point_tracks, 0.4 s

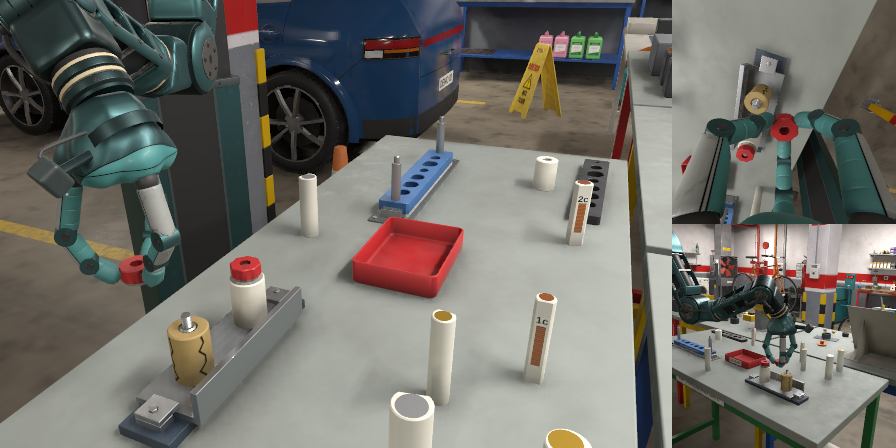R -189 38 527, 2 91 42, -78 -25 57, 28, tips 0 -22 152, 20 11 152, -20 11 152. Base. Camera 1246, -2 -91 -42
0: (113.1, 140.5, 0.477)
1: (151.6, 270.4, 0.513)
2: (121.9, 255.7, 0.541)
3: (0.000, -0.022, 0.152)
4: (0.020, 0.011, 0.152)
5: (-0.020, 0.011, 0.152)
base: (0.000, 0.000, 0.000)

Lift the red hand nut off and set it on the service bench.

0: (97.3, 139.3, 0.482)
1: (126.7, 267.4, 0.520)
2: (117.2, 254.0, 0.545)
3: (0.000, -0.013, 0.148)
4: (0.010, 0.005, 0.147)
5: (-0.010, 0.005, 0.147)
